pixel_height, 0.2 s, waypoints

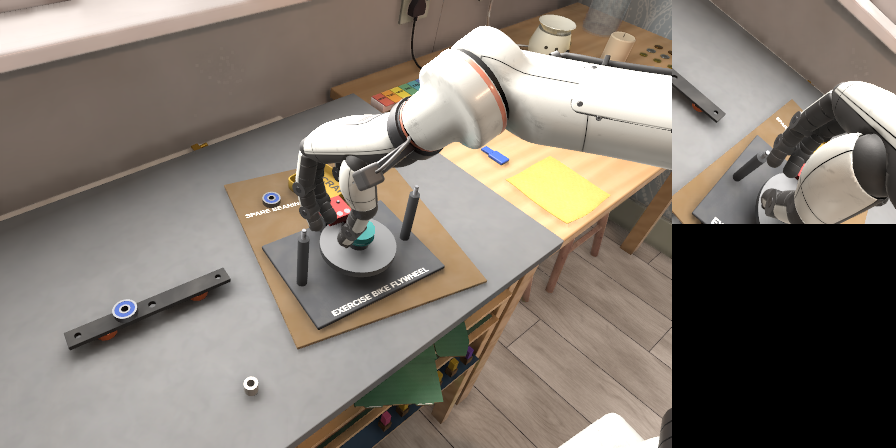R 33 479 482, -1 100 -1, -68 0 74, 24, tips 21 44 177, 34 89 178, 9 89 178, -14 57 94, -31 55 85. Base. Camera 641, 5 70 71, 100 -7 0

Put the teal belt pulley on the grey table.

R353200168501500500499t500499500m500500500l500500500 B500500500
